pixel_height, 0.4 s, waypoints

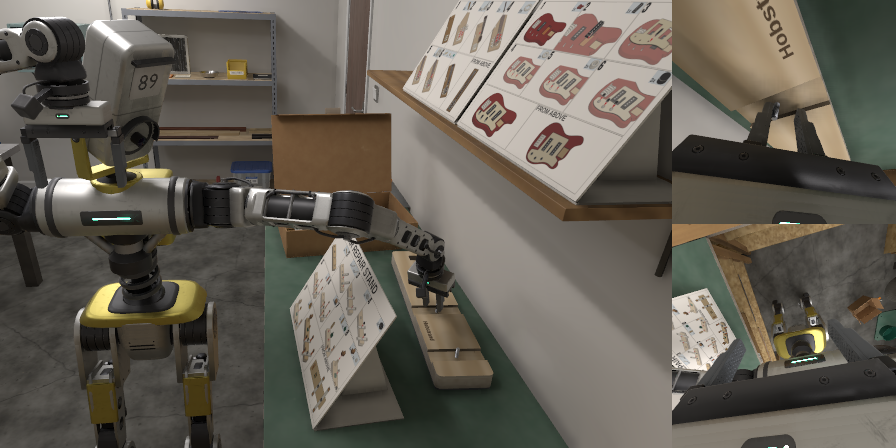R -399 272 723, 0 100 0, -99 0 -13, 110. L 286 722 1064, 21 95 23, -80 3 61, 30. Base. Camera 783, 2 42 91, 100 -4 0

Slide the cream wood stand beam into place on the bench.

R079177512500500500500 L419297062502498503496 B500500500
